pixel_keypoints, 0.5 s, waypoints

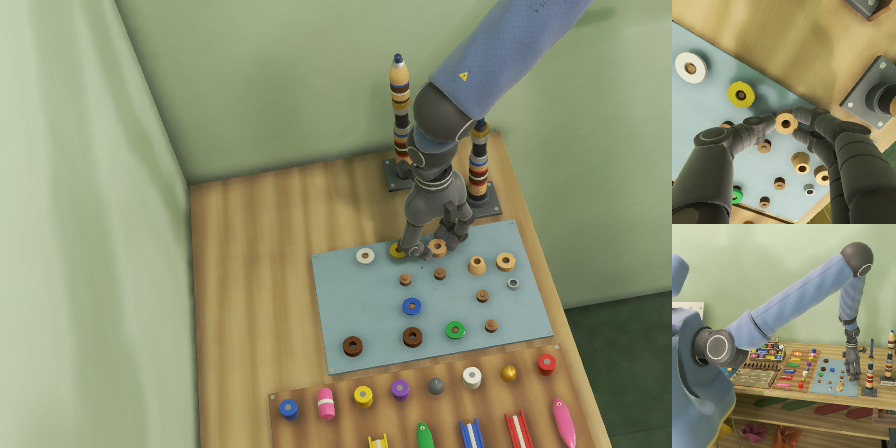R 173 34 1451, 11 59 80, 81 -52 26, 21, tips 0 -22 176, 15 20 177, -15 22 178. Base. Camera 1220, -11 -59 -80

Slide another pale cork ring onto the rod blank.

R604327388597408400613405392t500513496i500490497m500489496 B500500500
